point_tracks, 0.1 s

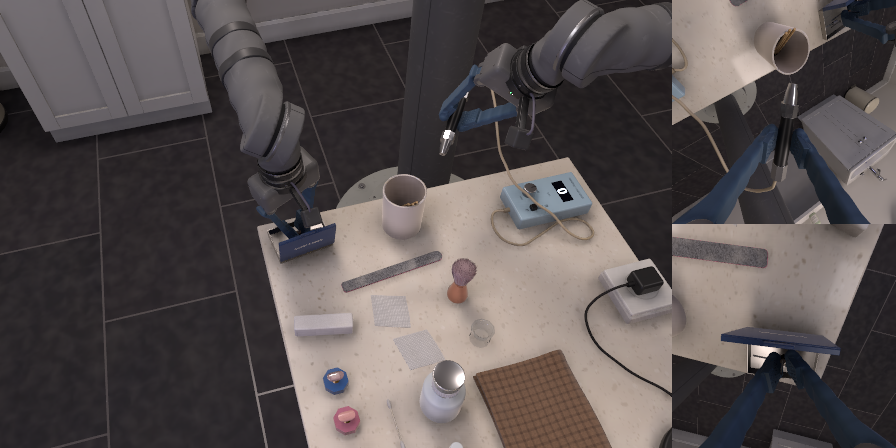R -66 8 1010, 7 53 84, -78 55 -28, 4. L 187 -168 932, -41 17 90, -84 -44 -30, 17. Camera 1611, -2 -60 -80
0: (285.3, 186.0, 0.909)
1: (301.5, 223.9, 1.014)
2: (289.8, 232.1, 1.007)
10: (508.3, 84.8, 0.825)
11: (446.7, 107.8, 0.927)
12: (465.7, 119.9, 0.938)

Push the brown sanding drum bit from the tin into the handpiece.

0: (287.4, 185.6, 0.910)
1: (303.4, 224.0, 1.014)
2: (292.7, 229.2, 1.010)
10: (508.5, 84.5, 0.824)
11: (451.3, 110.4, 0.929)
12: (461.5, 116.9, 0.935)
